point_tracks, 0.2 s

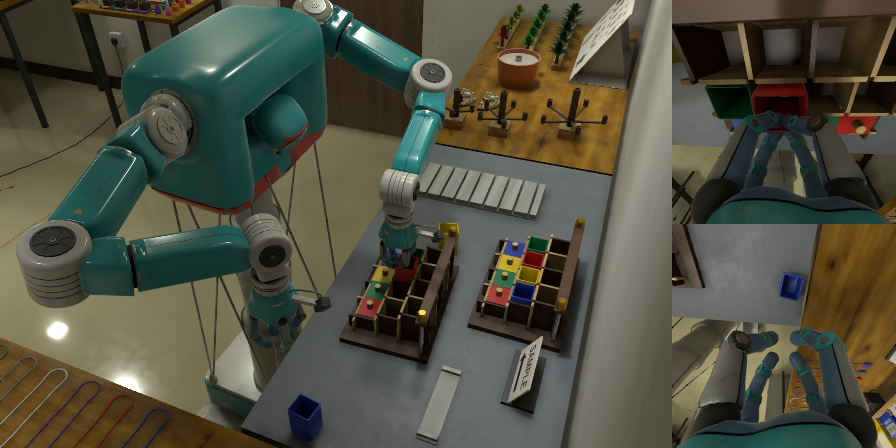R -99 196 1070, 4 79 61, -90 30 -33, 22, tips 0 -18 123, 18 0 123, 0 18 123, -18 0 123. L 139 88 1392, 5 76 65, 38 59 -71, 1, tips 0 6 121, 7 0 122, 0 -8 122, -7 0 122. Base. Camera 1045, -5 -78 -62
0: (270.5, 286.2, 0.996)
1: (288.8, 332.3, 1.077)
2: (266.1, 340.9, 1.063)
3: (0.000, -0.018, 0.123)
4: (0.018, 0.000, 0.123)
5: (0.000, 0.018, 0.123)
6: (-0.018, 0.000, 0.123)
10: (397.8, 221.8, 1.314)
11: (398.8, 265.2, 1.385)
12: (394.6, 259.2, 1.400)
13: (0.000, 0.006, 0.121)
14: (0.007, 0.000, 0.122)
15: (0.000, -0.008, 0.122)
16: (-0.007, 0.000, 0.122)
base: (0.000, 0.000, 0.000)

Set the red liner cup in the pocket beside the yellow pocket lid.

0: (270.5, 286.2, 0.996)
1: (288.7, 332.2, 1.077)
2: (266.2, 340.9, 1.063)
5: (0.000, 0.018, 0.122)
10: (397.5, 227.3, 1.324)
11: (398.5, 270.0, 1.395)
12: (394.5, 264.3, 1.409)
13: (0.000, -0.019, 0.101)
14: (-0.031, -0.001, 0.081)
15: (0.000, 0.028, 0.084)
16: (0.030, -0.001, 0.084)
